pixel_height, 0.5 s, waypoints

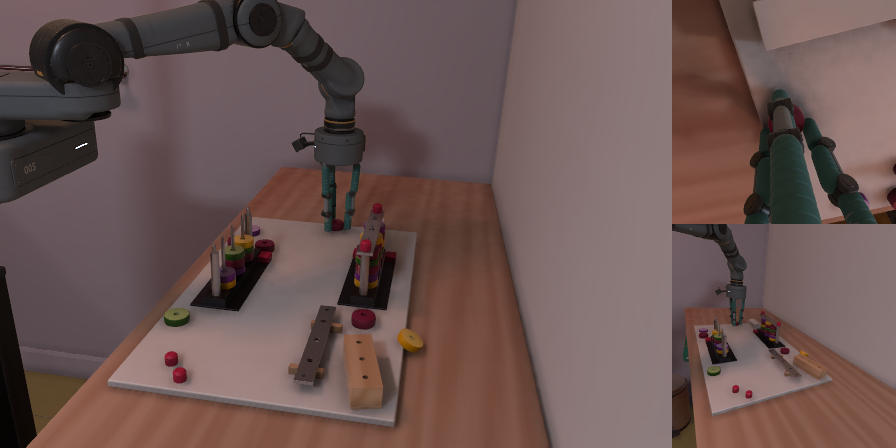R 15 474 1180, 0 100 1, 34 1 -94, 34. Base. Camera 504, 1 38 93, 100 -3 0

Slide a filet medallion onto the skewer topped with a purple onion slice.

R319210075500500500494 B500500500
